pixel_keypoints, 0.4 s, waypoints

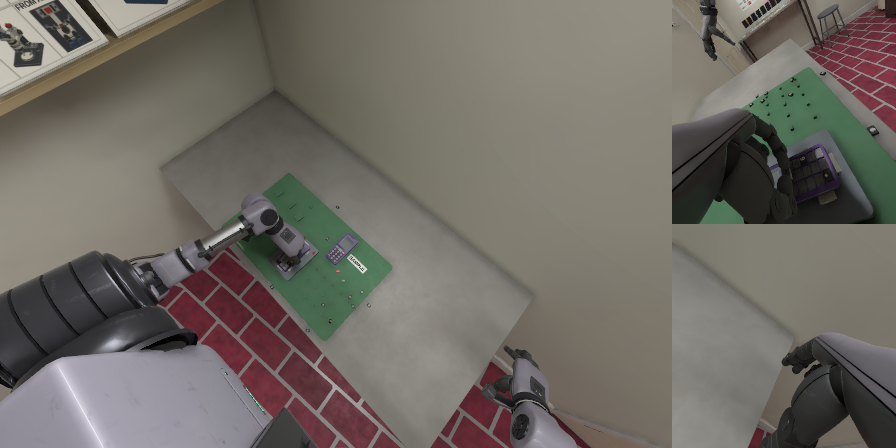R 416 371 667, 0 38 92, 70 -66 27, 96, tips 15 -12 123, 26 105 124, 5 106 125, -16 106 122, -40 102 103. L -149 104 878, -3 42 91, -81 -54 23, 1, tips 15 -34 108, 22 -56 110, 5 -45 65, -12 -42 57, -28 -39 52. Base. Head 45 68. Camera 889, 0 -38 -92

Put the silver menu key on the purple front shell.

R694727500t500500500i500500500m500500500r500500500 L450527505453544503456547505t501496498i500504498m500500500r500500500l500500500 B500500500
